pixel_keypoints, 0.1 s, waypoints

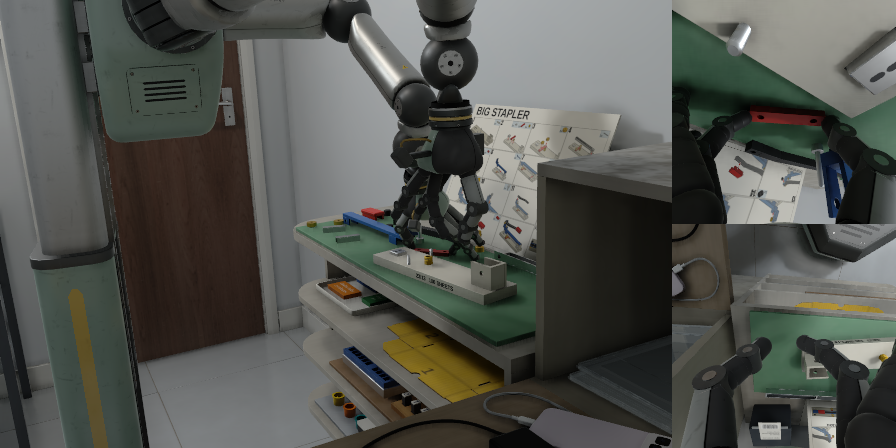R 168 8 963, 7 96 25, -55 -18 82, 24, tips 0 -22 145, 23 102 129, 0 20 147, -23 101 130. L 194 45 1351, 23 80 56, -90 -5 44, 69, tips 0 47 145, 23 -90 139, 0 -40 146, -23 -90 139. Base. Camera 1203, -6 -97 -25

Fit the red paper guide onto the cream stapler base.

R613384501627512499604503503t500500500i500500500m500500500r500502499 L587461497583532495617537494t500494500i500506503m500506499r500506503 B500500500
